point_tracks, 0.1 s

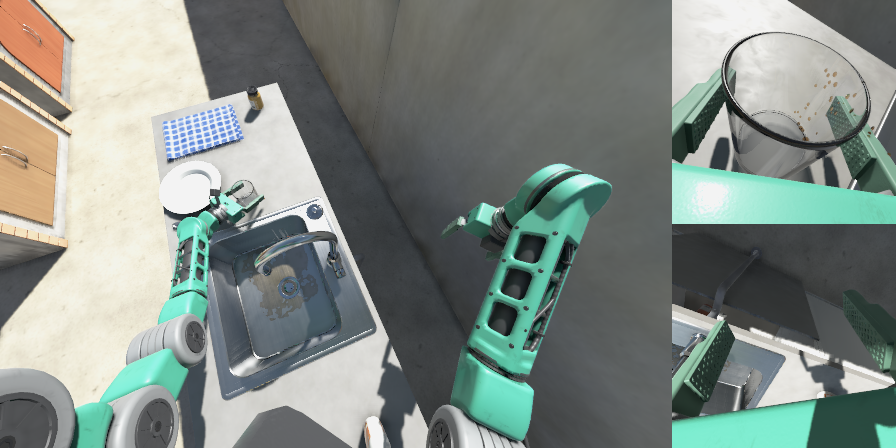R 326 50 553, 0 36 93, 88 45 -17, 104. L -328 -126 865, 51 -62 59, 84 51 -20, 93. Base. Camera 804, 0 -36 -93
0: (500.5, 226.3, 0.441)
1: (442.9, 231.8, 0.563)
2: (492.1, 255.2, 0.542)
10: (225.0, 208.4, 0.794)
11: (261.3, 197.4, 0.854)
12: (239.0, 183.5, 0.876)
base: (0.000, 0.000, 0.000)

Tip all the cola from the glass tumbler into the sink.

10: (224.4, 209.1, 0.792)
11: (262.0, 198.7, 0.851)
12: (237.5, 183.3, 0.875)
